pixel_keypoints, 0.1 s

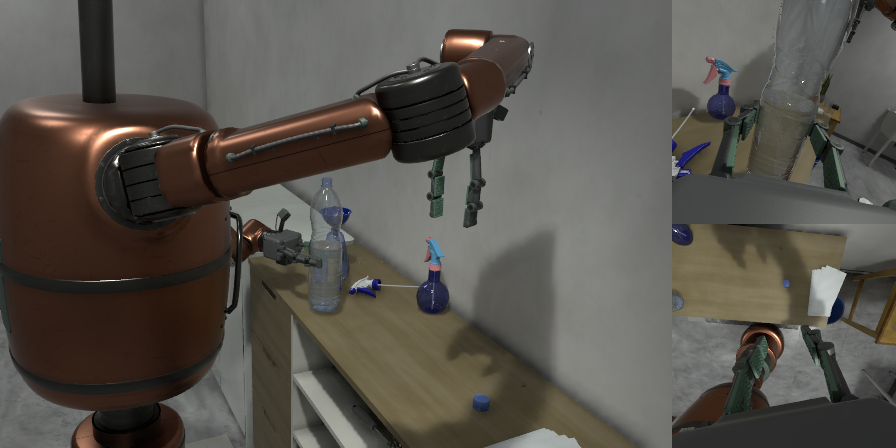R 205 -25 1172, -2 95 31, 69 24 -68, 60. L -24 86 1702, 78 20 -59, -62 21 -76, 76. Camera 755, 2 -95 -31

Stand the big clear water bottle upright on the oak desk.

R621377500 L455538501479560503500547499
